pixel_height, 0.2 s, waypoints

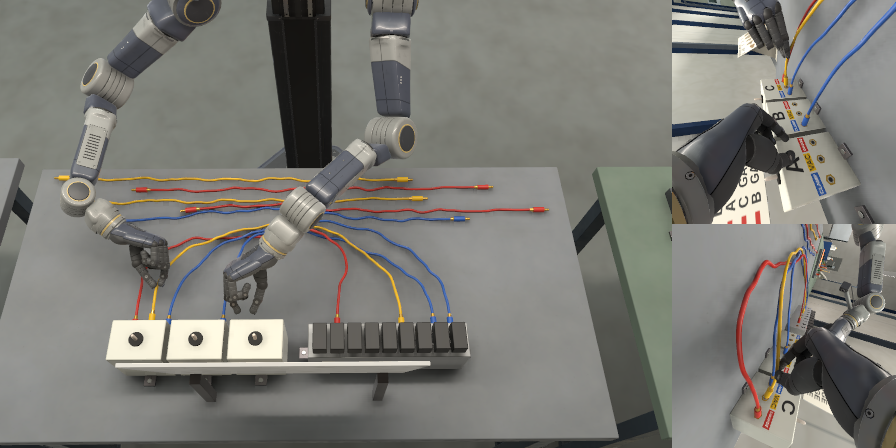R -380 1133 469, 21 50 -84, 96 3 26, 0, tips 15 38 123, 16 54 125, 6 44 65, -10 42 58, -22 41 53. L -179 1089 396, -2 68 -73, 100 4 0, 7, tips 15 -31 124, 15 -63 126, 6 -44 74, -9 -40 66, -21 -39 59. Base. Camera 1202, 0 88 47, 100 0 0

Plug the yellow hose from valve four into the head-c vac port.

R156282061500500500501t501508498i501492497m500500499r500501499l500500499 L244307114500500500501t500501500i499499500m500501499r500500500l500500500 B500500500
